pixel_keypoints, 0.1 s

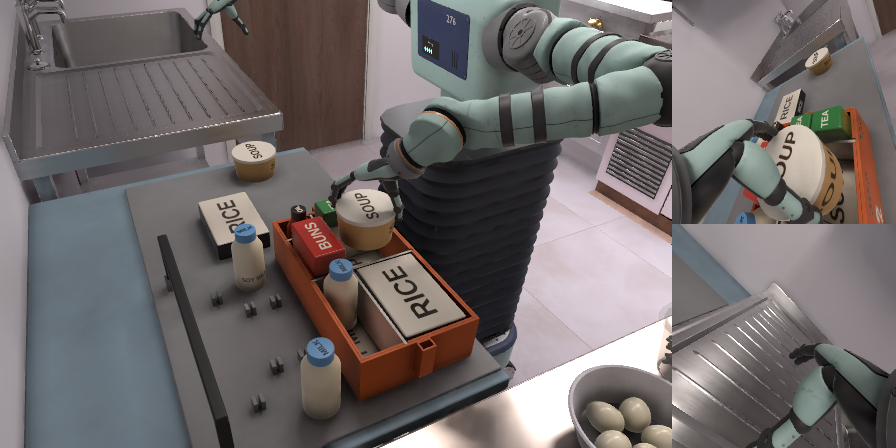R -296 -491 1357, 0 81 58, -94 19 -28, 81, tips 13 -22 96, 18 101 97, 3 101 98. L 54 -25 876, -6 80 60, 94 25 -24, 81, tips 13 13 101, 18 -97 99, 3 -97 101. Base. Camera 649, 0 -81 -59

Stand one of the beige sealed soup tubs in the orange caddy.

R381148500406217500368222500t500501501i500500499m500500500 L538383500559488500503466500t500476503i498520505m501512502 B500500500
